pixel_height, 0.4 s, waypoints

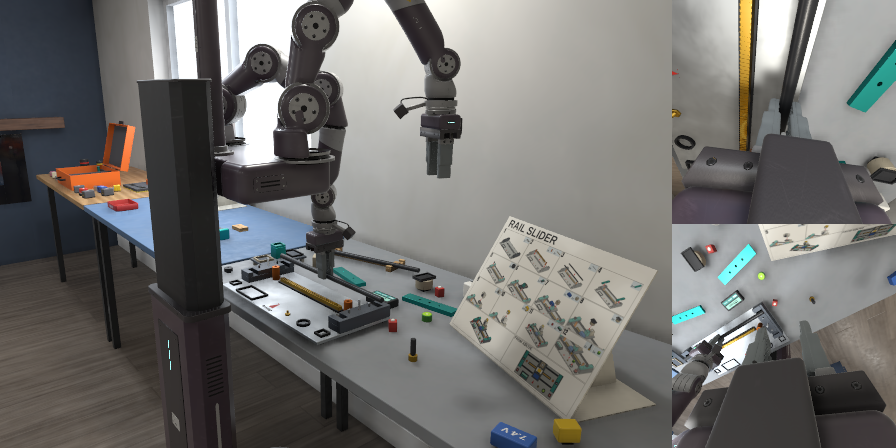R 223 177 1166, 0 100 0, 29 0 -96, 39. L -34 498 1412, 0 100 1, 79 -1 61, 14. Base. Camera 567, 0 24 97, 100 1 0

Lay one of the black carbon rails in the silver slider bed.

R437170390 L324273068499500500486
